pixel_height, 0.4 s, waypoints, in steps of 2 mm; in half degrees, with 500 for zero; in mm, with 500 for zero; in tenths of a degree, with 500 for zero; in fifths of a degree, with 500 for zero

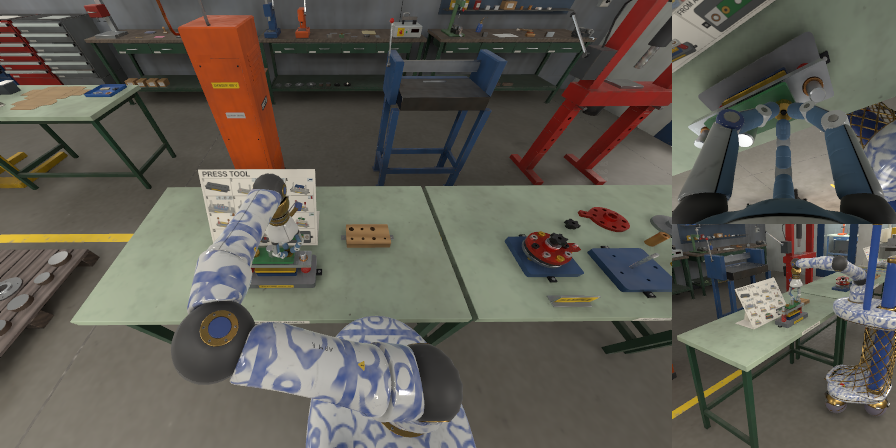R -153 598 400, 0 100 0, 56 0 -83, 13, tips 0 -15 147, 11 7 146, -13 6 146. Base. Head 0 50. Camera 1603, 0 76 65, 100 0 0

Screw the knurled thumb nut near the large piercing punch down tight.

R287248504500488500509i503508503m496507503 B500500500 E499500
